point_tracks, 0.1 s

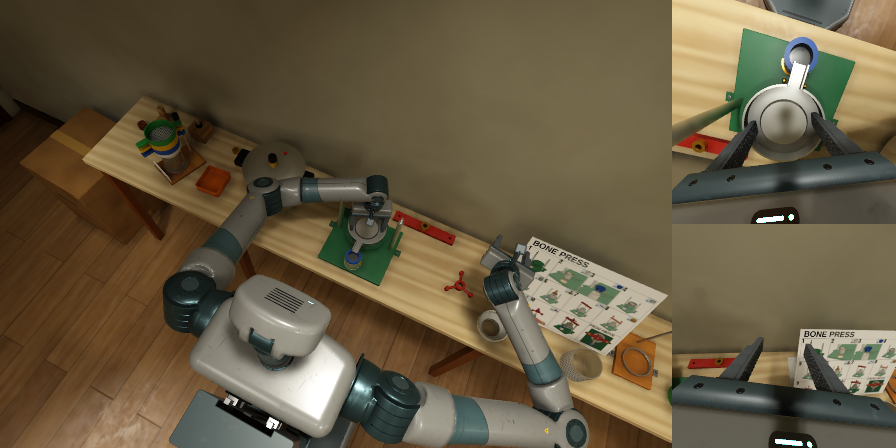R 513 69 1188, 45 -32 83, 81 54 -23, 76. L 112 12 1475, -5 46 89, -100 -6 -2, 99. Base. Camera 1411, 5 -45 -89
0: (507.0, 263.3, 1.089)
1: (496.4, 237.6, 1.199)
2: (526.3, 255.9, 1.177)
10: (370.1, 210.1, 1.369)
11: (349.6, 225.3, 1.474)
12: (382.4, 227.3, 1.476)
base: (0.000, 0.000, 0.000)

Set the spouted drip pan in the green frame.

0: (509.4, 269.0, 1.092)
1: (499.3, 242.5, 1.203)
2: (530.3, 262.6, 1.179)
10: (370.6, 207.8, 1.354)
11: (349.7, 223.3, 1.459)
12: (383.0, 225.4, 1.462)
